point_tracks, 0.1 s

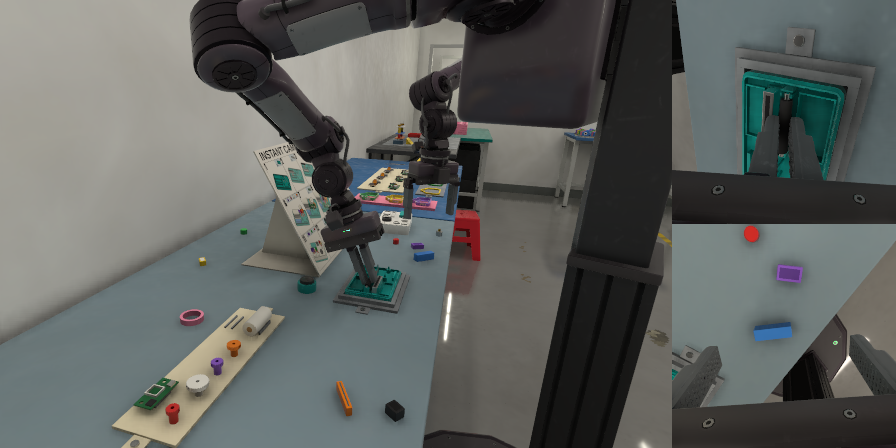R 226 -30 1012, -3 95 30, 93 -9 36, 110. L 64 104 828, 34 92 18, -89 25 37, 8. Base. Camera 391, 3 -95 -31
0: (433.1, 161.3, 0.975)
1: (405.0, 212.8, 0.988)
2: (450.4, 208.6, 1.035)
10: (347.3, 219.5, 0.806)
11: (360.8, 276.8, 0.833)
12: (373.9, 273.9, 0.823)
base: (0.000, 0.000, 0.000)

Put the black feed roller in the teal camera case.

0: (432.9, 161.3, 0.975)
1: (404.8, 212.7, 0.988)
2: (450.3, 208.5, 1.035)
10: (347.7, 219.5, 0.807)
11: (357.4, 277.7, 0.836)
12: (377.5, 273.3, 0.820)
